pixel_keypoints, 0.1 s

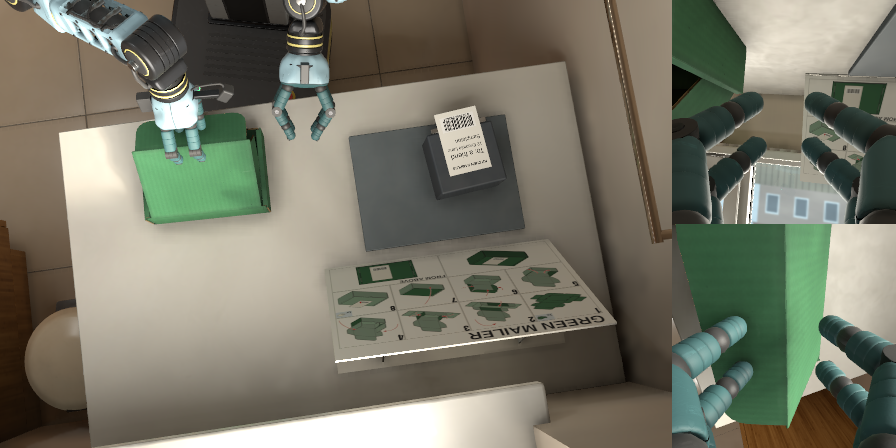R -240 -137 1176, 4 47 88, 9 88 -48, 47, tips 18 -32 131, 19 31 131, -19 32 131, -19 -32 131. L -57 -165 1247, -4 90 43, 100 1 7, 27, tips 19 21 131, 19 -21 131, -19 -21 131, -19 21 131. Base. Camera 2134, 0 -12 -99

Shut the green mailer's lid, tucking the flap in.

R336306501354352500353398502t500502500i500500500m500500500r500501499 L474284478481379495457378494t500501500i500500500m500500500r500500500 B500500500
